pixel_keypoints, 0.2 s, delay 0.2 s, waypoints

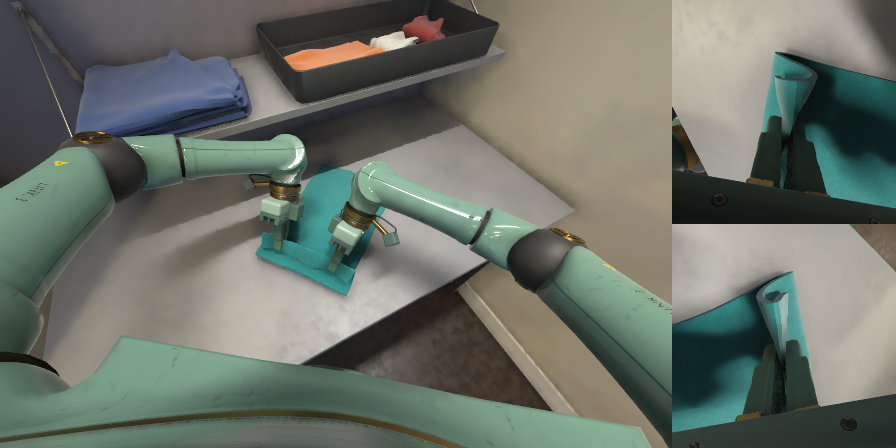R -4 94 560, -37 82 43, -34 31 -89, 6. L -137 48 593, -17 91 38, 35 -31 89, 6. Base. Head 9 56. Camera 564, 0 -56 -83

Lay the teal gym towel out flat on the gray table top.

R521492555501554527498558538 L455457551451523536445529525 B500500500 E500500
